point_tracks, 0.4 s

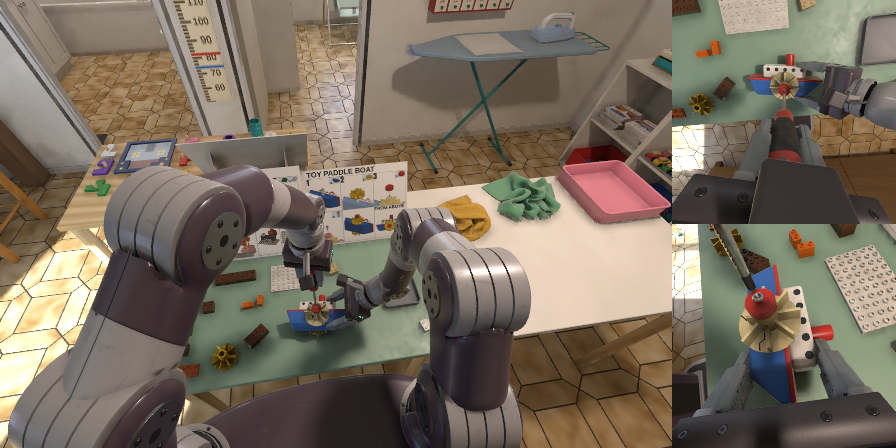R -10 249 876, -67 48 57, -2 -78 63, 69. L -55 123 704, 1 65 76, 99 9 -10, 30. Base. Camera 901, 0 -64 -77
0: (362.2, 296.6, 0.808)
1: (331.7, 326.8, 0.847)
2: (331.3, 296.5, 0.904)
10: (306.5, 245.6, 0.613)
11: (321.8, 278.3, 0.701)
12: (300.0, 275.8, 0.706)
base: (0.000, 0.000, 0.000)

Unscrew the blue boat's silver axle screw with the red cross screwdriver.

0: (362.3, 296.6, 0.808)
1: (331.7, 324.9, 0.851)
2: (331.4, 298.1, 0.901)
10: (306.6, 245.7, 0.613)
11: (314.7, 283.8, 0.693)
12: (306.4, 270.2, 0.716)
